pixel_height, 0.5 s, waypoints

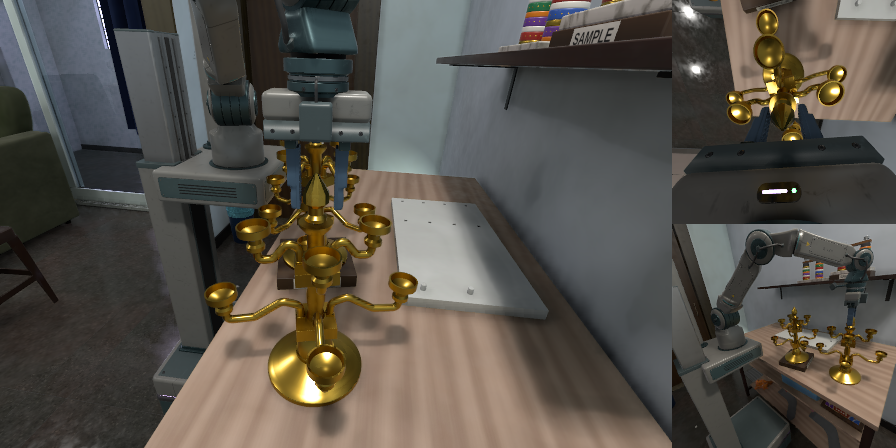R -18 150 367, 0 100 0, 100 0 0, 40. Base. Camera 439, 2 45 89, 100 -3 0

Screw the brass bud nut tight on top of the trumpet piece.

R316197288500500500460
